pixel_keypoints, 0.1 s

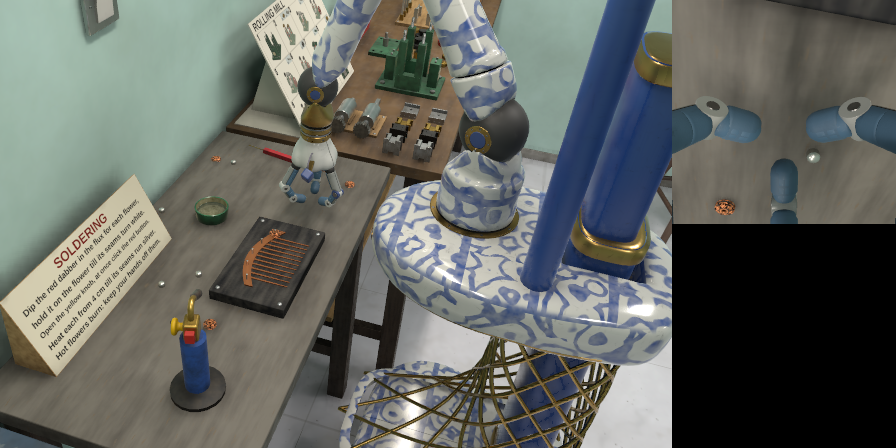R -48 -50 1339, -6 79 61, -79 -41 46, 32, tips 0 -24 132, 21 12 133, -21 12 133. Base. Camera 821, 6 -79 -61

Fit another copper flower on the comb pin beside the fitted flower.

R494372529500452529482440527t500500500i500500500m500500500 B500500500
